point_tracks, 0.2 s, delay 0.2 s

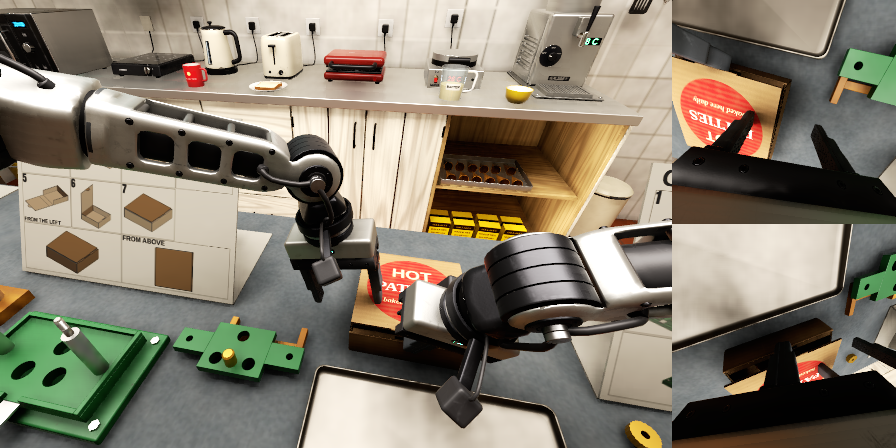R 101 154 403, -24 53 81, -95 -31 -7, 0. L 16 103 461, 21 78 59, -96 5 28, 80. Base. Camera 427, 0 -79 -61
0: (467.0, 314.7, 0.305)
1: (419.9, 343.8, 0.403)
2: (405.7, 339.3, 0.402)
10: (327.8, 229.9, 0.390)
11: (314.3, 291.6, 0.475)
12: (379.5, 292.5, 0.447)
base: (0.000, 0.000, 0.000)

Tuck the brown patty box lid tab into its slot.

0: (467.1, 315.0, 0.305)
1: (419.9, 343.7, 0.403)
2: (405.6, 339.3, 0.402)
10: (329.5, 231.2, 0.391)
11: (314.3, 292.5, 0.475)
12: (379.6, 294.4, 0.448)
